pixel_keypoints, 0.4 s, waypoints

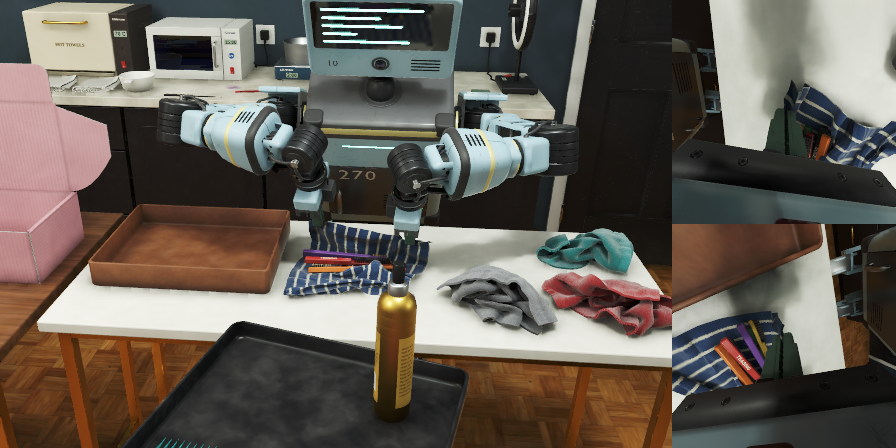R -37 -10 1397, 10 63 77, 21 -77 60, 2. L 154 28 1369, 9 62 78, -20 78 -60, 2. Base. Camera 1477, 1 -90 -43

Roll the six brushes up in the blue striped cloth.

R466454470474515475477498476 L568477477569537482571519483
